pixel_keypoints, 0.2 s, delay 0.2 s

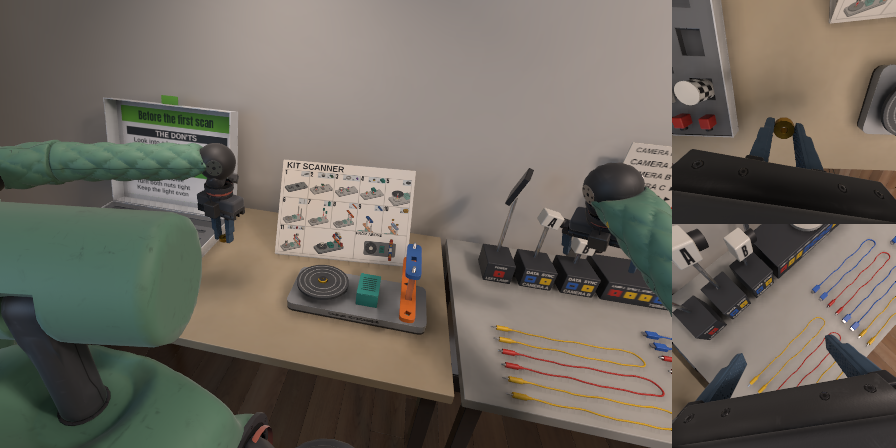R 570 71 789, 36 66 66, 71 26 -65, 110. L -298 32 967, -7 86 50, 92 25 -31, 27. Base. Camera 679, 6 -86 -50

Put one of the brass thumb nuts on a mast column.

R767493500 L423453486432516493418513481 B500500500
